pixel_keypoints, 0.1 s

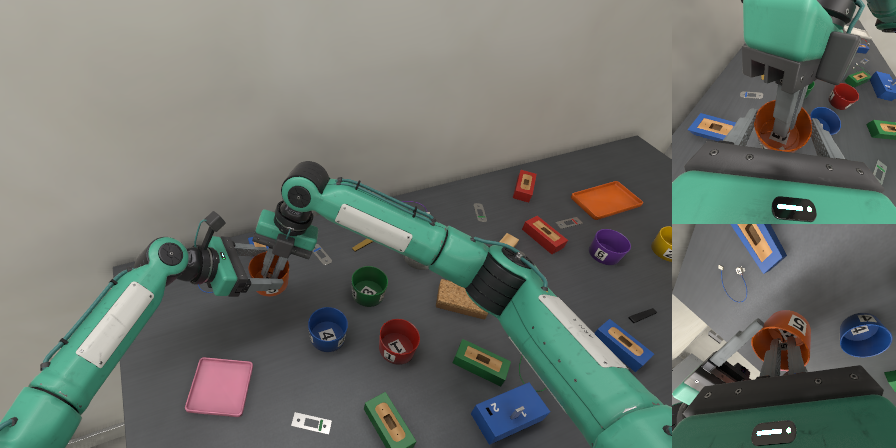R -128 91 906, -37 75 55, 93 32 18, 11. L -134 86 900, 76 10 65, 44 66 -61, 77. Camera 853, 4 -69 -72

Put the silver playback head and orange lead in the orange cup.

R453503506429567506441573505 L375560500439588504424541496
